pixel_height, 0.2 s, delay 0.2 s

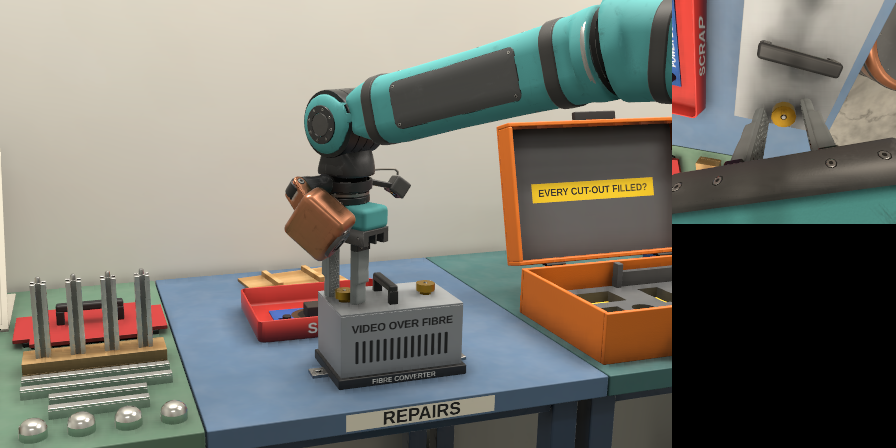R 11 339 1069, 0 100 0, 70 0 -71, 38. Camera 454, 0 23 97, 100 0 0

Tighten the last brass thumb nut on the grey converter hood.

R344290115500533500462
